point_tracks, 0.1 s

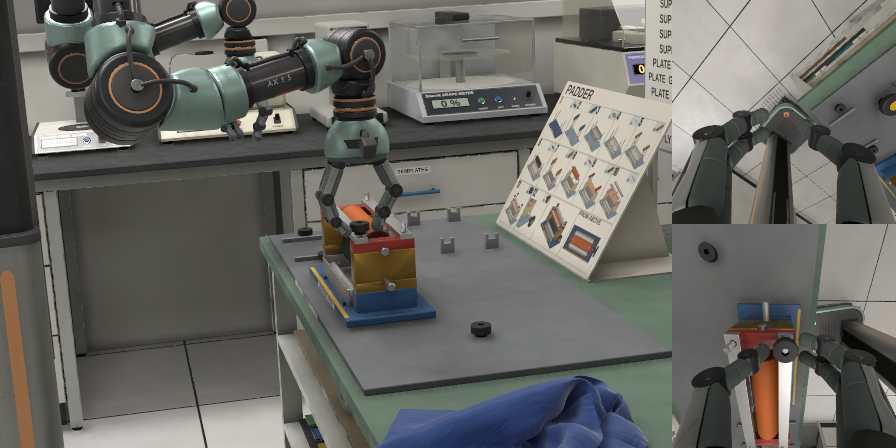R 34 -2 1563, 5 97 23, -96 11 -24, 32, tips 0 -25 145, 12 24 146, -12 24 147. L -174 -178 2165, 5 97 23, 83 8 -55, 32, tips 0 25 146, 12 -24 147, -12 -24 147. Base. Camera 1332, -5 -97 -23
0: (355.3, 136.4, 1.536)
1: (377.0, 219.5, 1.569)
2: (341.5, 223.5, 1.557)
3: (0.000, -0.025, 0.145)
4: (0.012, 0.024, 0.146)
5: (-0.012, 0.024, 0.147)
10: (240.6, 68.6, 2.137)
11: (255.9, 131.5, 2.150)
12: (234.5, 130.4, 2.179)
13: (0.000, 0.025, 0.146)
14: (0.012, -0.024, 0.147)
15: (-0.012, -0.024, 0.147)
base: (0.000, 0.000, 0.000)

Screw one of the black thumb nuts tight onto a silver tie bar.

0: (355.3, 136.4, 1.536)
1: (375.0, 219.7, 1.569)
2: (343.6, 223.2, 1.558)
3: (0.000, -0.020, 0.145)
4: (0.012, 0.020, 0.146)
5: (-0.012, 0.018, 0.147)
10: (240.7, 68.7, 2.137)
11: (255.9, 131.5, 2.151)
12: (234.6, 130.4, 2.179)
14: (0.012, -0.025, 0.147)
